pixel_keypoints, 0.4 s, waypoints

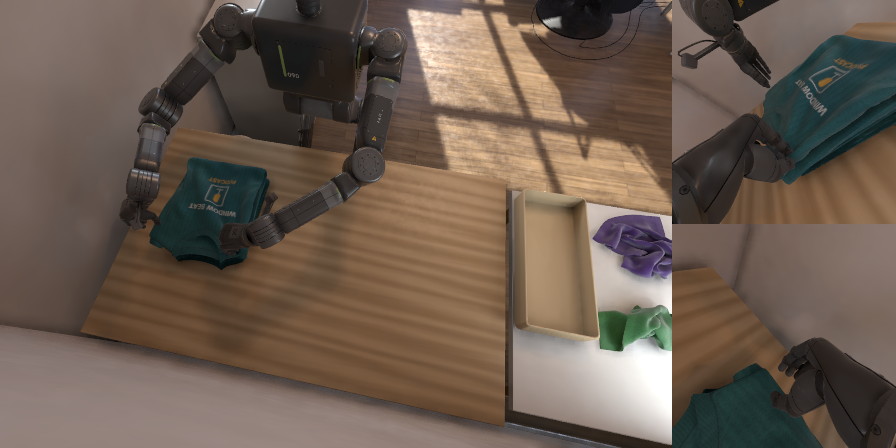R -570 -2 1053, 11 39 91, -99 9 8, 32, tips 15 23 124, 21 70 125, 4 70 125, -13 71 122, -28 73 109. L -289 52 1034, -10 37 92, 97 23 2, 0, tips 16 -37 125, 22 -52 126, 5 -52 126, -12 -47 122, -27 -49 109. Base. Camera 1070, -1 -40 -92

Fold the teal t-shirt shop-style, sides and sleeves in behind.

R290475511322499511309501510t500500500i500500500m500500500r500500500l500500500 L397502500t505462480i497523489m500512493r500501500l500500500 B500500500
